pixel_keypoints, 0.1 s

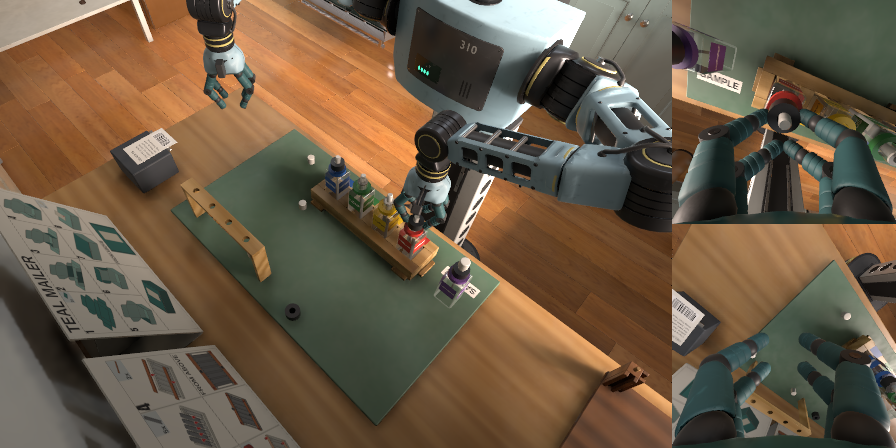R -238 -292 966, 0 57 82, 100 -2 2, 30, tips 19 -23 131, 19 23 131, -19 23 131, -19 -23 131. L 174 -21 875, 0 57 82, -91 -34 23, 25, tips 19 21 131, 19 -21 131, -19 -8 127, -19 7 127. Base. Camera 1659, 1 -56 -83

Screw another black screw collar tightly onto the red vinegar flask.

R386241500388311500406310500t500500500i500500500m500500500r500500500 L597433494582480498590496492t500490497i500514496m500501500r500499500 B500500500
